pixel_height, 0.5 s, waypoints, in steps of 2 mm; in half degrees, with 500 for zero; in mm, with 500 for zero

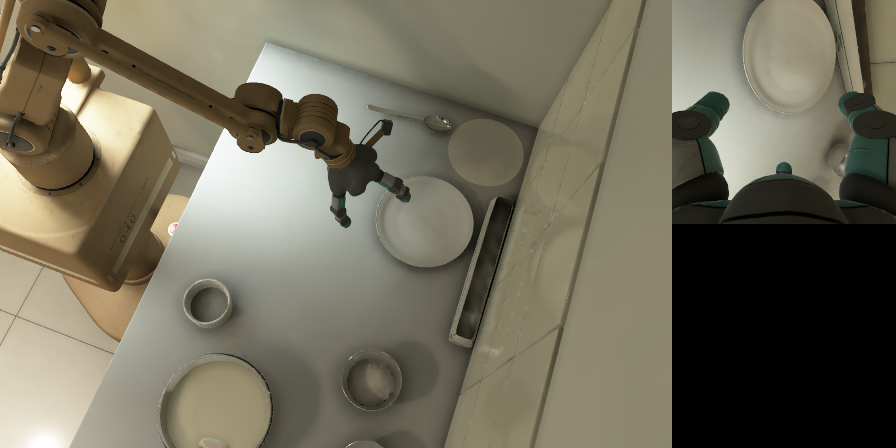R 72 1181 517, 46 86 -21, 12 -29 -95, 120, tips 0 -70 120, 60 35 120, -62 36 120. Camera 2203, 0 93 36, 100 -1 0

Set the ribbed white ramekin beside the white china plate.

R282237516485474521494t500502499i499499499m503498500
